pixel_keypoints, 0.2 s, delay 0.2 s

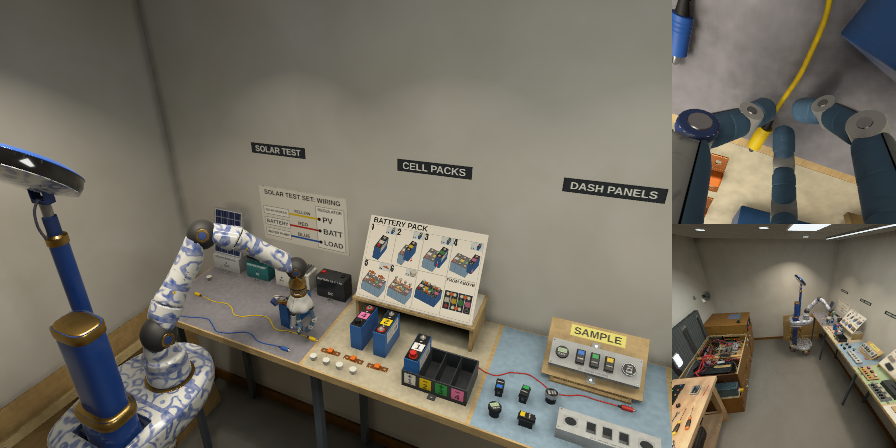R -121 374 1706, 5 90 44, 54 -39 74, 15, tips 0 -15 147, 13 8 146, -13 8 147. Base. Camera 1114, -6 -90 -44

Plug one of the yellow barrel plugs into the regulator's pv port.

R467621503466668501473657505t500500500i500500500m500500500 B500500500
